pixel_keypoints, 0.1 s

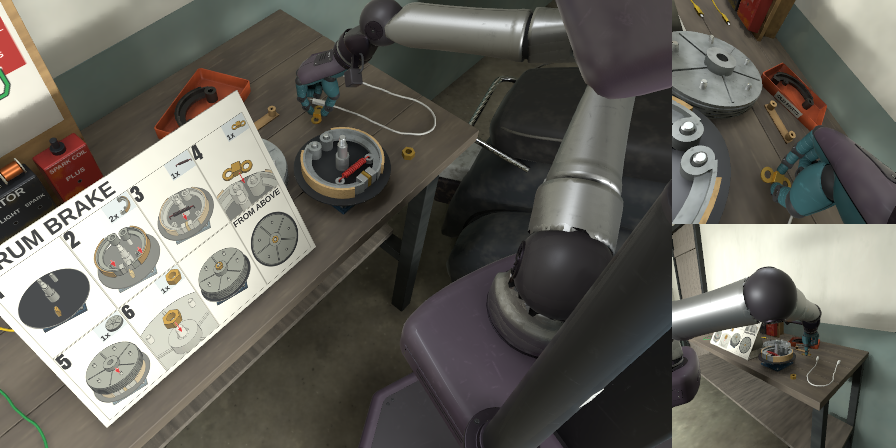R -37 -224 1129, 0 57 82, -98 -18 12, 3, tips 15 33 124, 16 59 125, 6 44 70, -10 40 61, -21 40 56. Base. Camera 843, 0 -57 -82

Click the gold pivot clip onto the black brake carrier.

R478240450485319454477316455t501511496i501489496m500500498r500500498l500500498 B500500500
